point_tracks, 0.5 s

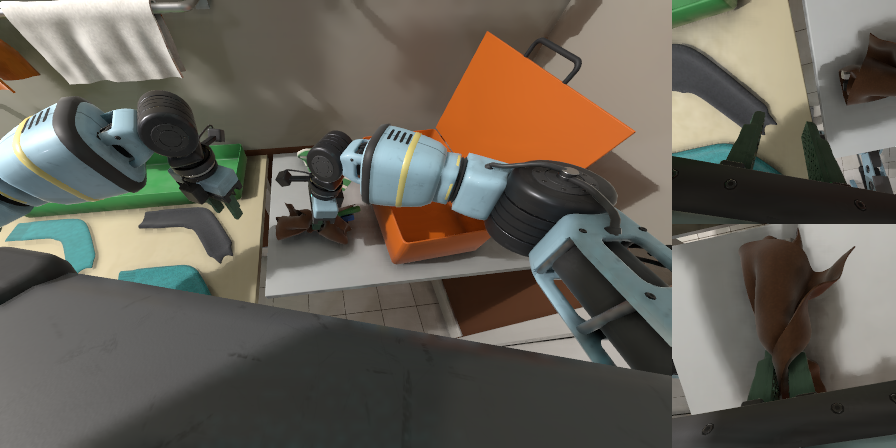R -51 -4 570, -21 56 80, -17 -83 54, 9. L -242 -32 501, 1 54 84, 93 30 -20, 40. Base. Head 9 57. Camera 1308, 0 -54 -84
0: (322.7, 189.0, 0.474)
1: (315.8, 226.2, 0.562)
2: (314.4, 216.7, 0.578)
10: (199.0, 168.8, 0.400)
11: (238.0, 212.7, 0.495)
12: (215.6, 205.1, 0.507)
base: (0.000, 0.000, 0.000)
head: (0.162, 0.999)

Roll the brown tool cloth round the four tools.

0: (323.2, 196.5, 0.488)
1: (316.2, 231.2, 0.577)
2: (315.0, 222.5, 0.592)
10: (199.1, 168.8, 0.400)
11: (238.0, 212.6, 0.495)
12: (215.7, 205.0, 0.507)
head: (0.161, 0.999)
